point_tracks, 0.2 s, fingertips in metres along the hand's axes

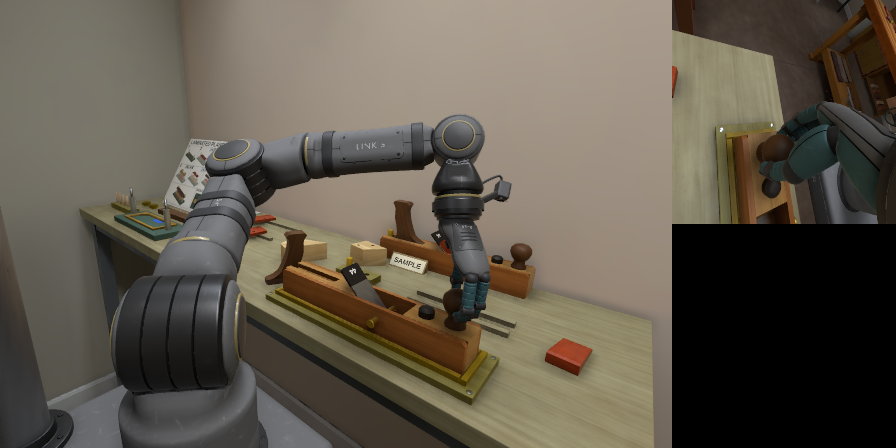R 171 107 483, -3 85 53, 0 53 -85, 33, tips 15 15 104, 18 61 105, 3 61 105. Base. Camera 335, 3 -96 -27
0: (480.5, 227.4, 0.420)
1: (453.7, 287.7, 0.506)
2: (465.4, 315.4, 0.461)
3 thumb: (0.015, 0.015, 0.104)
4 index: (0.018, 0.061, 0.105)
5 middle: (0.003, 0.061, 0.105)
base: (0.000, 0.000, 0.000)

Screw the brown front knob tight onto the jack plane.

0: (460.4, 225.0, 0.426)
1: (463.4, 292.6, 0.495)
2: (453.3, 309.4, 0.469)
3 thumb: (0.015, 0.033, 0.100)
4 index: (0.017, 0.050, 0.102)
5 middle: (0.004, 0.054, 0.103)
